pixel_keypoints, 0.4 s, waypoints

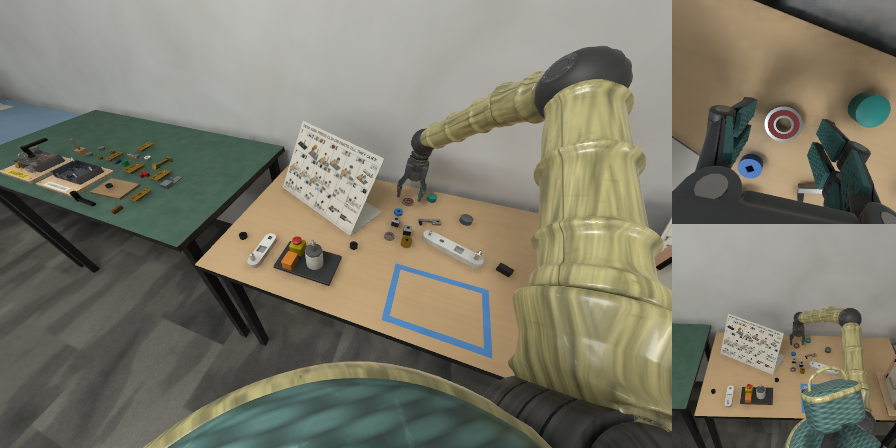R 308 -128 1048, -1 70 71, 95 23 -22, 71. Base. Head -16 45. Camera 698, 0 -71 -71

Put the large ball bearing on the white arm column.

R577425514560457514582464513 B501500500 E501500
